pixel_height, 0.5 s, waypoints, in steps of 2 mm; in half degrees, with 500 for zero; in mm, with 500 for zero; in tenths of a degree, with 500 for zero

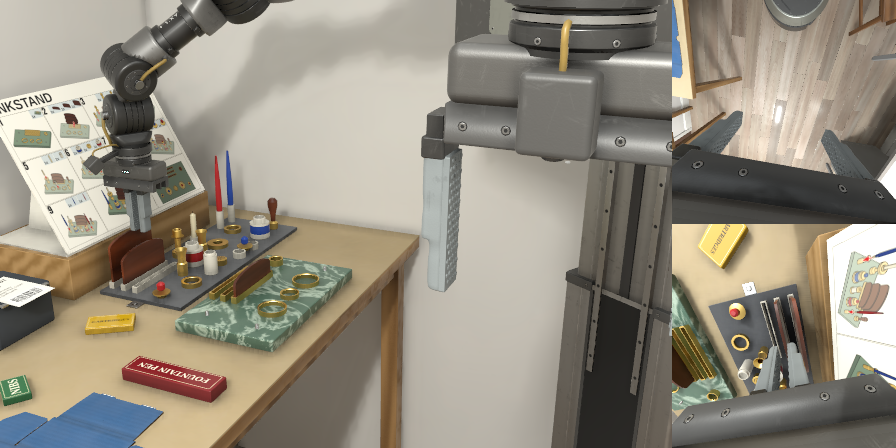R -368 481 1339, 0 100 0, -91 0 42, 12. L 110 165 359, 0 100 0, 89 1 -45, 110. Base. Camera 1398, 0 34 94, 100 1 0

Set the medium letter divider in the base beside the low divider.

R141244437 L554285616 B500500500
